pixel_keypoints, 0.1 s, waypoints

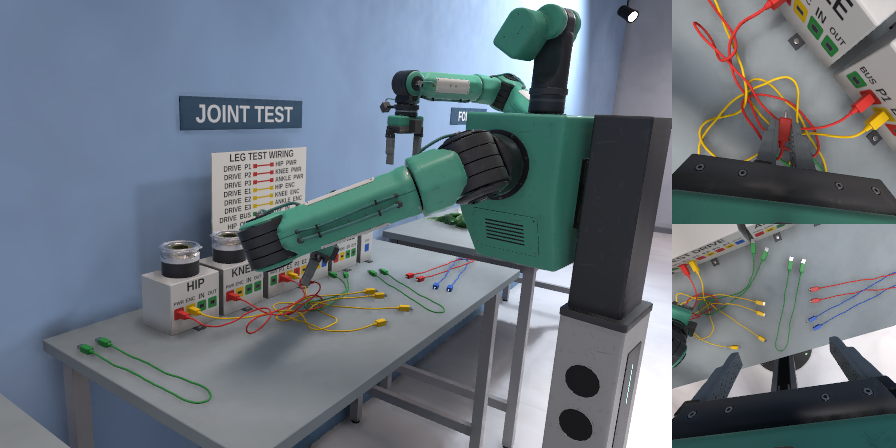R 191 -185 1506, -4 97 22, 70 -13 71, 110. L -78 144 1377, -41 90 17, -7 -21 97, 14. Camera 537, 4 -97 -22

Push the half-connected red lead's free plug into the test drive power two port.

R568338500552404500579400500 L498513553484566563480568575
